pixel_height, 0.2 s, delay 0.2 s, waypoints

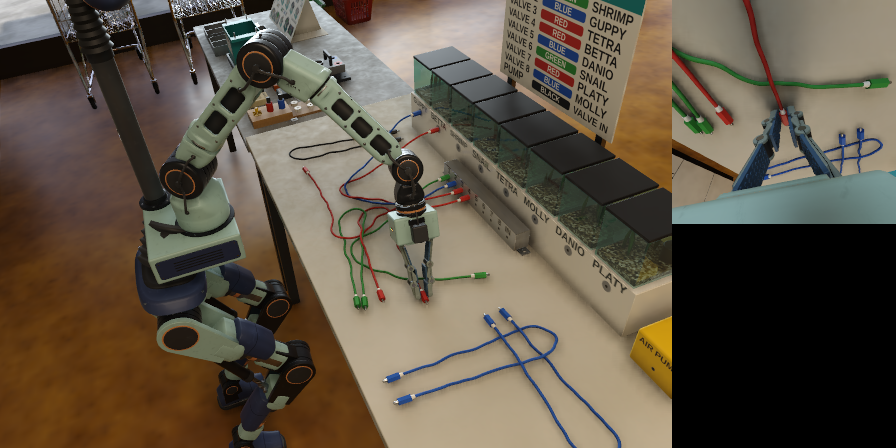R 98 905 859, 8 94 -34, 97 0 22, 14. Base. Camera 929, -7 63 77, 99 10 0

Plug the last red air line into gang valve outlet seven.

R421285028500500500486 B500500500
